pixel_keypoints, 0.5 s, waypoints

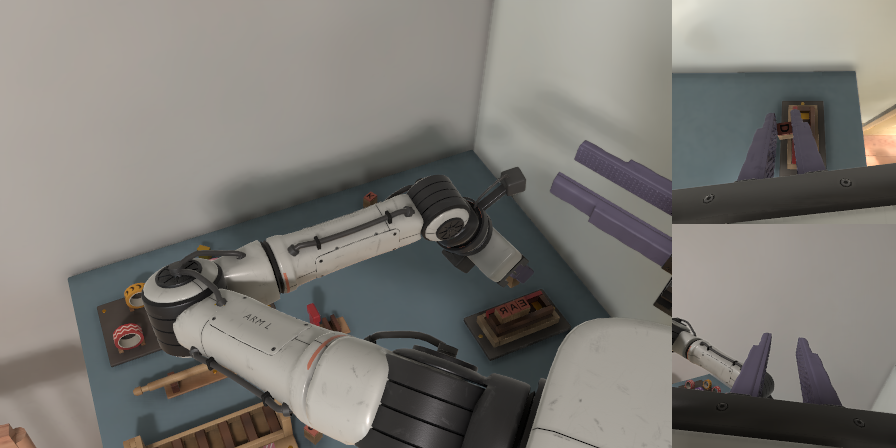R 225 -48 689, -77 -54 34, 63 -71 31, 32. L 259 61 1060, 55 31 78, 51 61 -61, 19. Camera 938, -4 -68 -73

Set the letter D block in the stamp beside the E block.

R856526500723453499755391501 L665554517708600512697580506
